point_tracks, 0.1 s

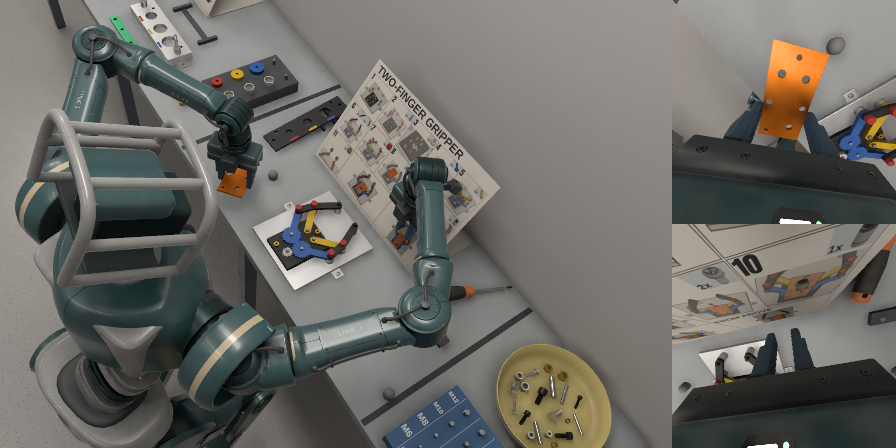R 155 12 1315, -12 53 84, 56 74 -39, 21. L -230 -106 1350, -13 53 84, 95 31 -4, 58. Base. Camera 1995, 13 -53 -84
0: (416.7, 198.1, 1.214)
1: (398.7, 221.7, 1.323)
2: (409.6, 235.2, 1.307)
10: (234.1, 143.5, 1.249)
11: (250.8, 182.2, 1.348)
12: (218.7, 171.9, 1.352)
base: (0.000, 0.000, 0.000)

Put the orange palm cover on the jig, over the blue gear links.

0: (416.6, 198.1, 1.214)
1: (398.6, 221.7, 1.323)
2: (409.6, 235.2, 1.307)
10: (253.3, 162.3, 1.234)
11: (265.4, 201.8, 1.329)
12: (240.1, 187.8, 1.340)
